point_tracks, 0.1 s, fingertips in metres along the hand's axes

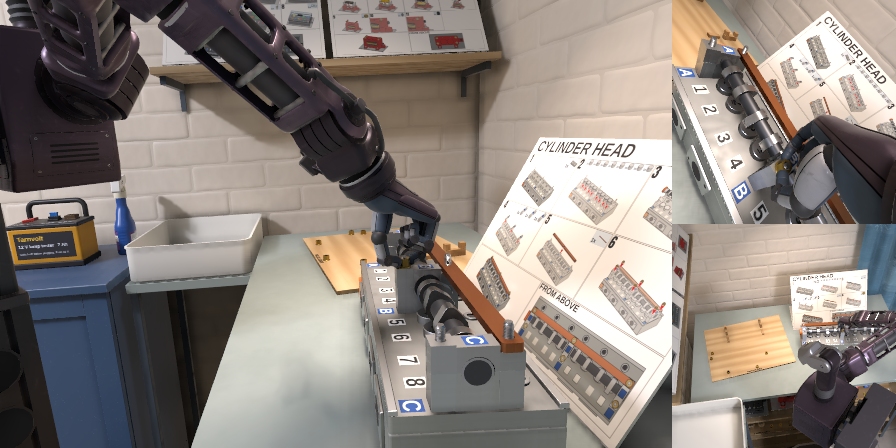R 84 53 538, 5 98 21, 90 -14 41, 4, tips 11 28 91, 15 51 93, 5 38 52, -9 35 47, -18 35 43. Base. Camera 294, -5 -98 -21
0: (401.1, 168.1, 0.513)
1: (394.8, 267.5, 0.533)
2: (411.2, 264.0, 0.543)
3 thumb: (0.011, 0.028, 0.091)
4 index: (0.015, 0.051, 0.093)
5 middle: (0.005, 0.038, 0.052)
6 ring: (-0.009, 0.035, 0.047)
7 little: (-0.018, 0.035, 0.043)
base: (0.000, 0.000, 0.000)

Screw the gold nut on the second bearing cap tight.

0: (401.3, 168.6, 0.512)
1: (392.3, 268.7, 0.531)
2: (413.4, 264.4, 0.543)
3 thumb: (0.012, 0.022, 0.091)
4 index: (0.015, 0.056, 0.092)
5 middle: (0.005, 0.037, 0.053)
